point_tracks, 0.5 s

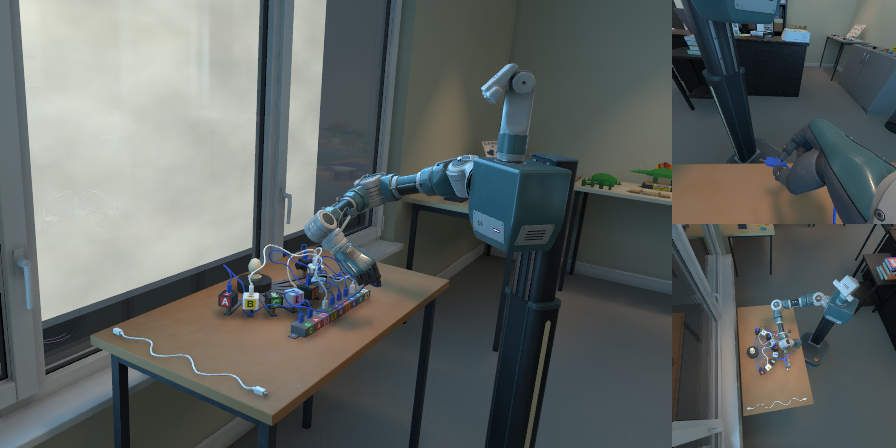R 106 167 1669, 37 76 54, 64 21 -74, 1, tips 16 36 123, 16 59 125, 6 45 63, -10 43 56, -22 42 51. Base. Camera 714, 7 -96 -26
0: (357.3, 250.6, 1.604)
1: (369.7, 280.2, 1.677)
2: (374.7, 282.3, 1.661)
3: (0.016, 0.036, 0.123)
4: (0.016, 0.059, 0.125)
5: (0.006, 0.045, 0.063)
6: (-0.010, 0.043, 0.056)
7: (-0.022, 0.042, 0.051)
base: (0.000, 0.000, 0.000)

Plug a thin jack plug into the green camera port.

0: (347.8, 229.9, 1.564)
1: (351.7, 269.5, 1.612)
2: (354.4, 271.9, 1.594)
3: (0.018, 0.056, 0.115)
4: (0.020, 0.038, 0.116)
6: (-0.010, 0.042, 0.056)
7: (-0.021, 0.041, 0.051)
